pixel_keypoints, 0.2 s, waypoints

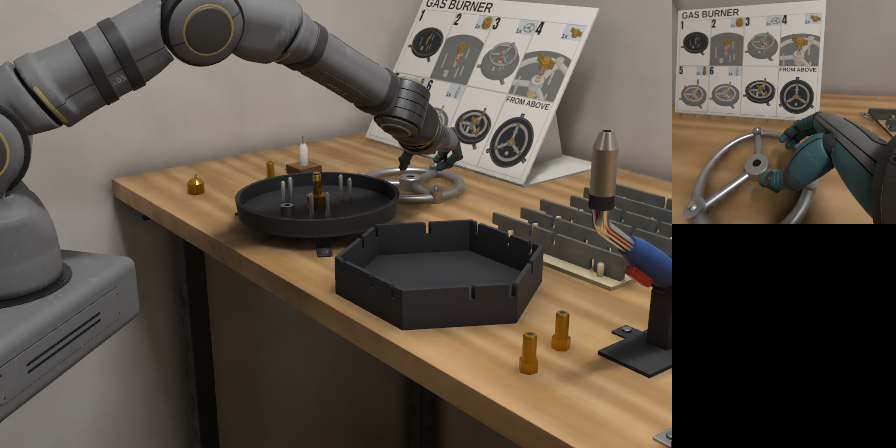R 132 -94 1340, -26 45 85, 92 -14 35, 47, tips 13 10 105, 17 69 106, 3 69 105. Base. Camera 1255, -2 -94 -33

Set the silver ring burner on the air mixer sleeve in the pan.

R612343500563412500605404501t500500500i500500500 B500500500
